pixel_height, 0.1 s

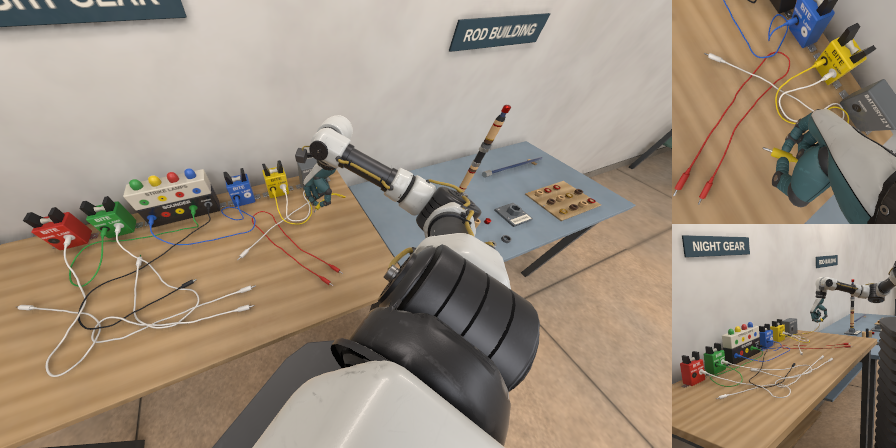R -38 506 496, 22 87 -44, -69 45 56, 1, tips 18 35 106, 19 56 107, 7 45 62, -10 43 56, -22 42 51. Base. Head -51 49. Camera 627, 1 76 65, 100 -1 0

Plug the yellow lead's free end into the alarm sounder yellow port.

R314202128514534499499t501509496i502491494m500500500r500500500l500500500 B500500500
